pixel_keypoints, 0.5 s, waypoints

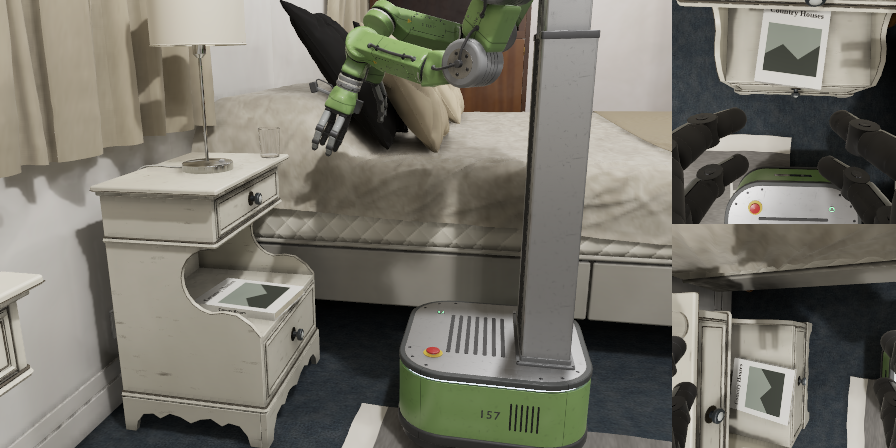R 59 -325 1713, -23 74 63, 93 35 -8, 126, tips 18 -74 147, 18 74 147, -18 74 147, -18 -74 147. L -25 -196 1544, -35 88 33, 23 -26 94, 56, tips 18 38 147, 18 -33 147, -18 -33 147, -18 33 147. Camera 968, -2 -96 -26

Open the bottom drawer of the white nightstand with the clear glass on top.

R530279501488326470531340524t500500500i500500500m500500500r500500500 L507362528487416526480424532t500494500i500501500m500501500r500499500
